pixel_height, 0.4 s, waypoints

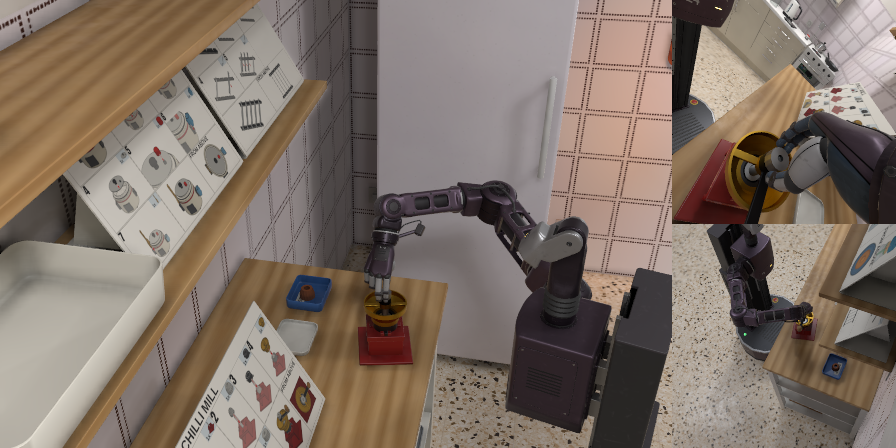R 88 1110 1456, -1 100 0, -26 -1 -96, 32, tips 12 17 104, 20 62 105, 6 62 105, -8 34 56, -18 33 50. Base. Camera 1281, -1 53 85, 100 3 0

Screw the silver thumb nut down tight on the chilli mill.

R384291171500500500476t500506500i500493500m500493500r500500500l500500500 B500500500
